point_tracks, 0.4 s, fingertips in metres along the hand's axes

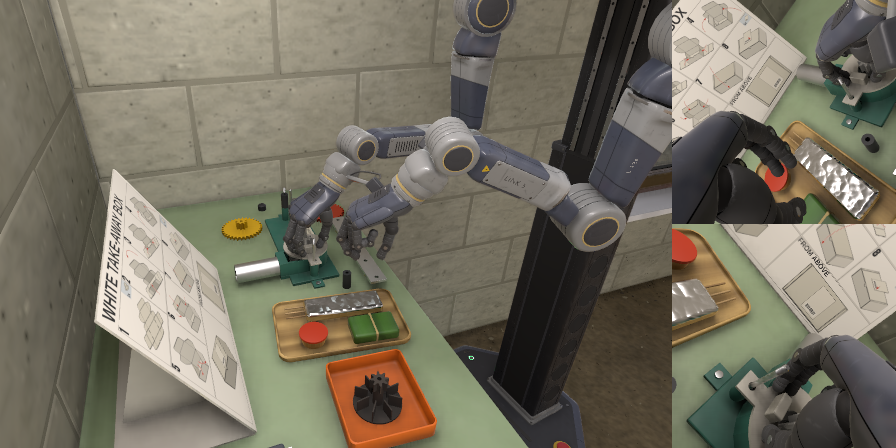R -55 49 982, -6 83 55, -82 27 -50, 33, tips 14 23 124, 23 69 125, 7 74 126, -10 42 59, -22 40 53. L 58 48 801, -1 86 51, 99 8 -13, 28, tips 15 -26 125, 24 -69 126, 6 -69 125, -10 -40 66, -21 -39 60. Base. Camera 601, 1 -86 -51
0: (311.5, 197.3, 0.916)
1: (319.8, 242.1, 0.996)
2: (298.7, 249.3, 0.969)
3 thumb: (0.014, 0.023, 0.124)
4 index: (0.023, 0.069, 0.125)
5 middle: (0.007, 0.074, 0.126)
6 ring: (-0.010, 0.042, 0.059)
7 little: (-0.022, 0.040, 0.053)
10: (371.0, 188.7, 0.740)
11: (381.5, 251.4, 0.798)
12: (354.3, 249.0, 0.804)
13 thumb: (0.015, -0.026, 0.125)
14 index: (0.024, -0.069, 0.126)
15 middle: (0.006, -0.069, 0.125)
16 ring: (-0.010, -0.040, 0.066)
17 little: (-0.021, -0.039, 0.060)
base: (0.000, 0.000, 0.000)

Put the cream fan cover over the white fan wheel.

0: (311.1, 187.6, 0.907)
1: (321.8, 232.9, 0.989)
2: (296.2, 241.4, 0.957)
3 thumb: (0.015, 0.014, 0.124)
4 index: (0.024, 0.074, 0.125)
5 middle: (0.007, 0.073, 0.125)
6 ring: (-0.010, 0.042, 0.064)
7 little: (-0.021, 0.039, 0.058)
10: (371.0, 188.5, 0.740)
11: (381.6, 251.3, 0.798)
12: (354.3, 248.8, 0.804)
15 middle: (0.007, -0.069, 0.125)
17 little: (-0.020, -0.039, 0.059)
